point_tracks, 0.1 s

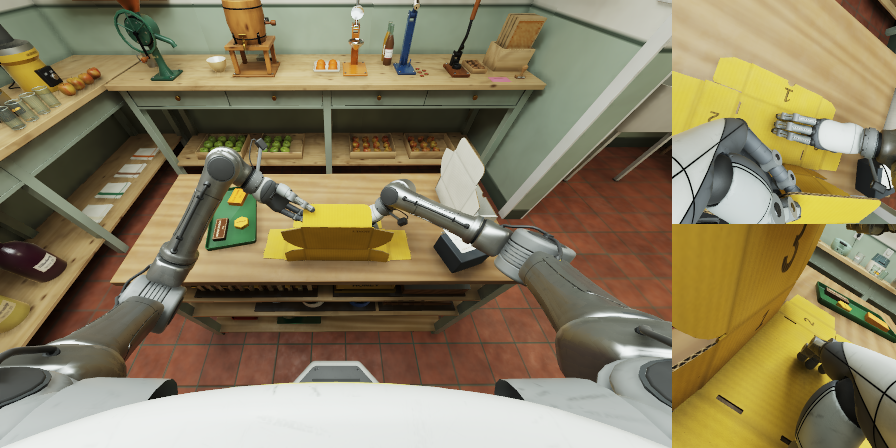R 90 59 814, 0 70 71, -100 2 -1, 104, tips 6 -39 115, 25 143 112, 8 140 113, -11 143 108. L -70 -38 610, 89 44 -13, -1 -25 -97, 0, tips 17 -41 134, 25 -54 135, 5 -55 135, -12 -56 131. Base. Head 0 52. Camera 1476, 0 -61 -79
0: (362.6, 215.3, 0.729)
1: (376.7, 239.0, 0.815)
2: (342.7, 239.5, 0.813)
3: (0.006, -0.039, 0.115)
4: (0.025, 0.143, 0.112)
5: (0.008, 0.140, 0.113)
6: (-0.011, 0.143, 0.108)
10: (271.8, 190.5, 0.625)
11: (308.9, 207.8, 0.600)
12: (309.8, 210.2, 0.620)
13: (0.017, -0.041, 0.134)
14: (0.025, -0.054, 0.135)
15: (0.005, -0.055, 0.135)
16: (-0.012, -0.056, 0.131)
base: (0.000, 0.000, 0.000)
head: (0.001, 0.909)

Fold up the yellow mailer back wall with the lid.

0: (360.0, 218.5, 0.743)
1: (376.9, 241.5, 0.823)
2: (343.3, 243.1, 0.830)
3: (0.006, -0.037, 0.115)
5: (-0.003, 0.136, 0.119)
10: (275.2, 194.6, 0.662)
11: (309.9, 207.3, 0.623)
12: (310.6, 211.5, 0.640)
13: (0.020, -0.074, 0.119)
14: (0.022, -0.043, 0.130)
15: (0.005, -0.045, 0.129)
16: (-0.011, -0.049, 0.128)
head: (0.000, 0.906)
